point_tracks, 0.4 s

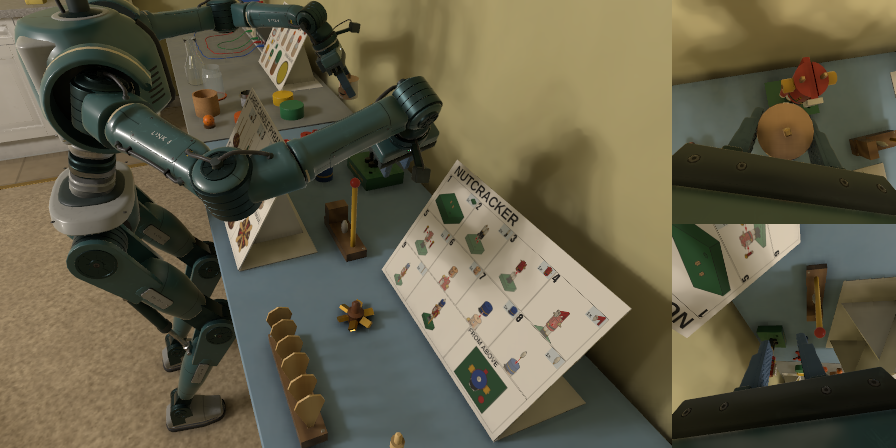R 115 -113 853, -2 33 95, -90 40 -16, 33. L 41 -377 1219, 49 69 53, -4 62 -78, 53. Base. Camera 1474, 0 -79 -62
0: (404.9, 133.0, 0.740)
1: (406.2, 159.9, 0.857)
2: (382.3, 170.3, 0.849)
10: (328.3, 48.2, 1.156)
11: (349.7, 92.4, 1.190)
12: (350.1, 82.4, 1.247)
base: (0.000, 0.000, 0.000)

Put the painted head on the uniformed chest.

0: (404.9, 132.5, 0.739)
1: (406.3, 159.4, 0.857)
2: (382.1, 169.9, 0.848)
10: (338.9, 42.9, 1.128)
11: (358.9, 88.3, 1.162)
12: (361.8, 80.1, 1.208)
